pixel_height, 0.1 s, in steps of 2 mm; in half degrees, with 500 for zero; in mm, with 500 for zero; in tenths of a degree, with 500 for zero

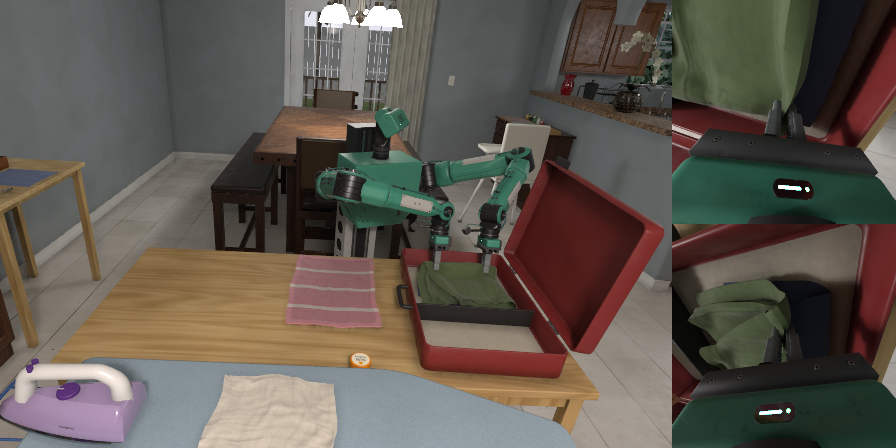R 414 763 1386, -1 97 -26, 2 26 97, 8. L 599 767 1389, -1 97 -25, 3 25 97, 9. Base. Camera 1633, 2 41 91, 100 -6 0

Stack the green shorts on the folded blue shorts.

R434266432502500500498 L483269430502500501497 B500500500
